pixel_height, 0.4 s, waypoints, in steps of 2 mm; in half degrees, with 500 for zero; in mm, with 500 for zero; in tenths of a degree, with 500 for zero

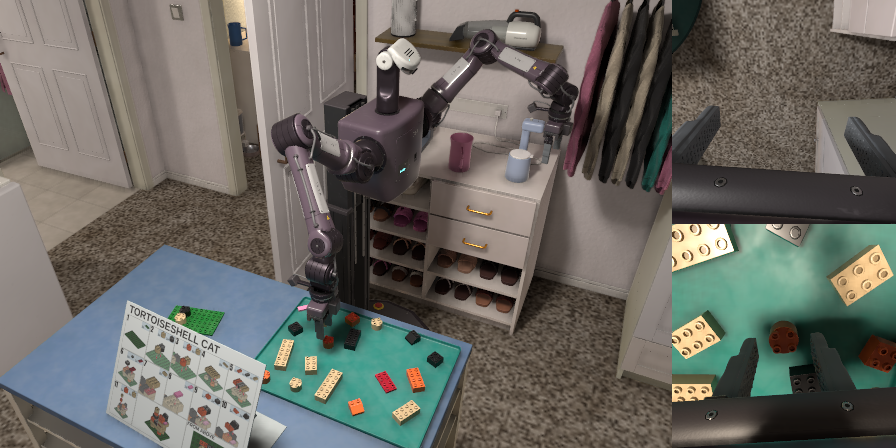R -63 1131 1128, 0 100 1, 38 -1 93, 46. L 692 898 1687, 0 100 0, 57 0 82, 110. Base. Camera 2036, -2 57 82, 100 3 0

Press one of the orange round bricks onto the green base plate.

R326330447500499500500 L550151569500500500500 B500500500
